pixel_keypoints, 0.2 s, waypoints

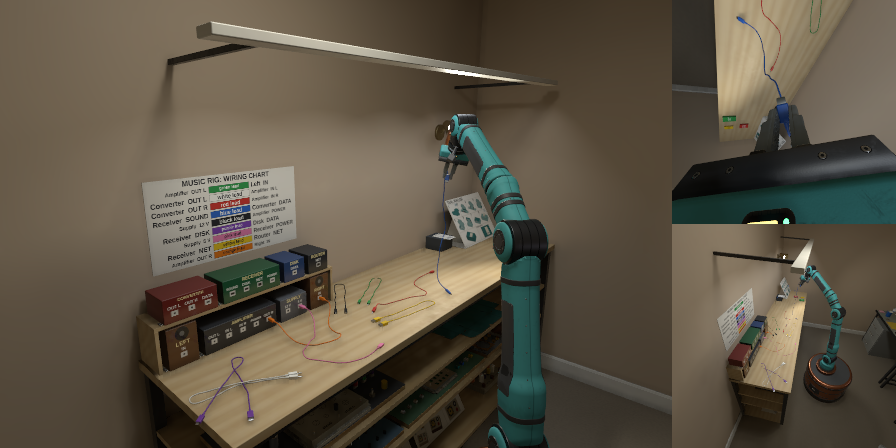R 445 -194 1685, -8 72 69, -97 -21 11, 15. Camera 733, -1 -97 -24

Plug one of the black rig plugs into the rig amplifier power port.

R612414494606456486602454486
